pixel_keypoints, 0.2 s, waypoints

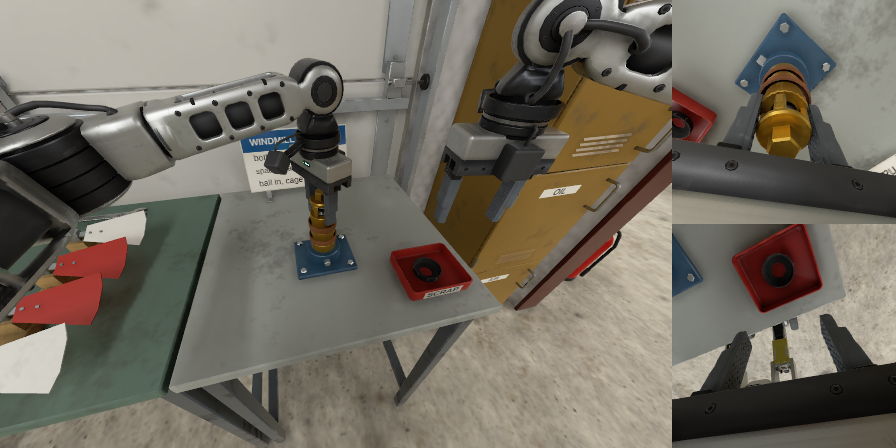R 196 -17 333, 0 76 65, 100 -2 3, 70. L -28 -24 435, 0 76 65, -63 -50 59, 43. Base. Head -2 40. Camera 395, 0 -76 -65

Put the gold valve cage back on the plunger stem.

R670357500 L482390498477470493494490505 B500500500
